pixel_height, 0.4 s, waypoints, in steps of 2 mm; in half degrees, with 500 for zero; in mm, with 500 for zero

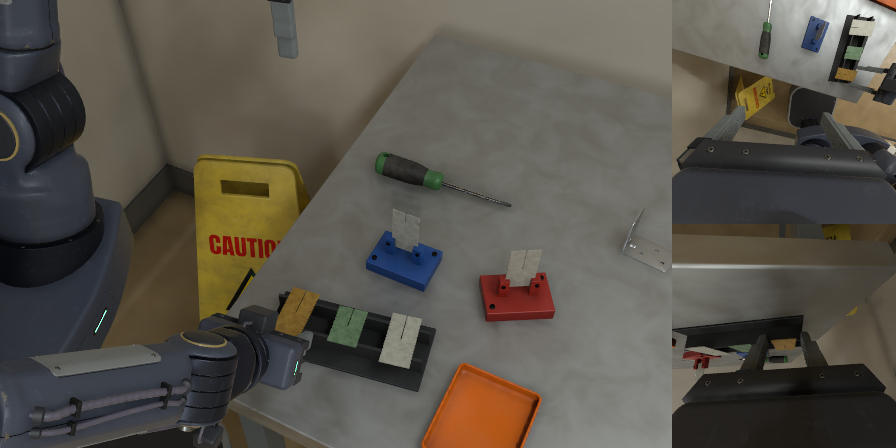R -98 767 490, 25 71 65, -93 0 36, 47. L -57 496 741, 0 100 0, -29 0 -96, 110. Camera 1663, -3 76 65, 100 4 0

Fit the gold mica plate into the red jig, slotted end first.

R281333448500500500463 L305015583
